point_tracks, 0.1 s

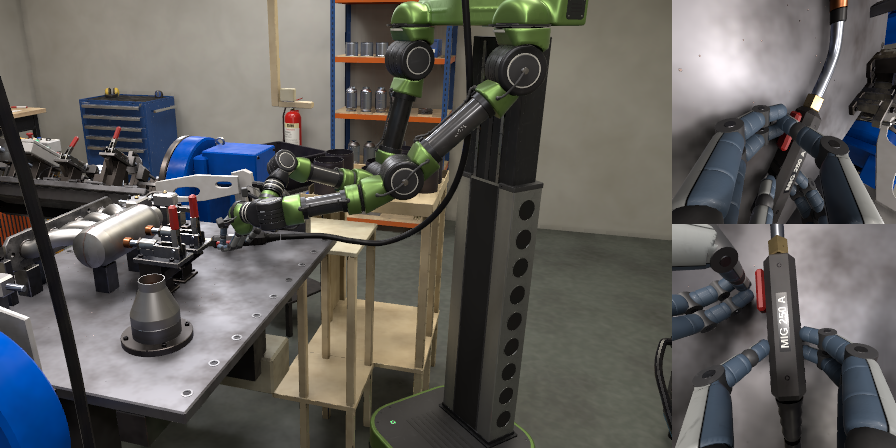R -257 37 1698, -50 85 18, -22 -32 92, 30, tips 0 -22 144, 12 25 146, -12 25 146. L -319 55 1641, -54 61 58, -49 -79 38, 0, tips 0 1 144, 12 -6 146, -12 -6 146. Camera 617, 0 -94 -33
0: (267.0, 200.5, 1.677)
1: (248.3, 238.4, 1.675)
2: (247.0, 232.7, 1.721)
3: (0.000, -0.022, 0.144)
4: (0.012, 0.025, 0.146)
5: (-0.012, 0.025, 0.146)
10: (241.4, 216.2, 1.572)
11: (221.1, 239.5, 1.645)
12: (224.0, 245.2, 1.637)
13: (0.000, 0.001, 0.144)
14: (0.012, -0.006, 0.146)
15: (-0.012, -0.006, 0.146)

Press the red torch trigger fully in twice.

0: (266.9, 202.3, 1.679)
1: (248.2, 239.5, 1.684)
2: (247.2, 235.5, 1.716)
3: (0.000, 0.001, 0.134)
4: (0.012, 0.004, 0.139)
5: (-0.012, 0.004, 0.139)
10: (241.5, 217.4, 1.566)
11: (221.1, 240.7, 1.639)
12: (224.0, 246.4, 1.632)
13: (0.000, 0.000, 0.143)
14: (0.012, -0.002, 0.145)
15: (-0.012, -0.002, 0.145)
